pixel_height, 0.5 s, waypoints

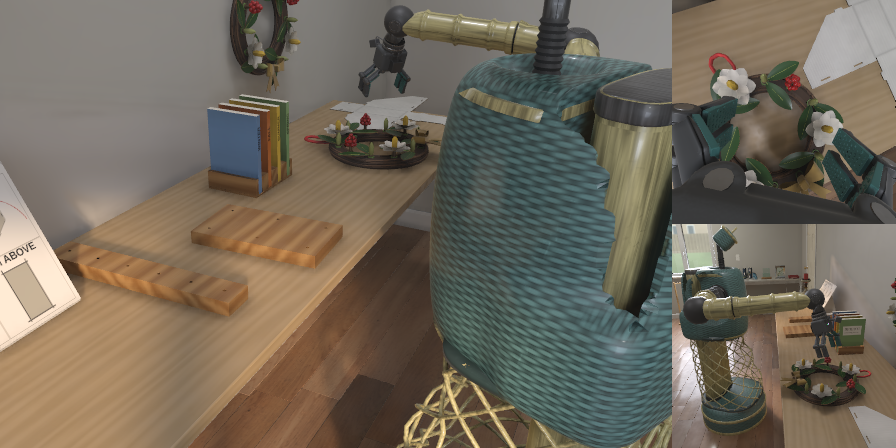R 147 496 2006, -16 93 32, 90 0 43, 112. Base. Camera 684, 1 43 90, 100 -2 0

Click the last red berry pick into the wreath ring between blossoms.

done
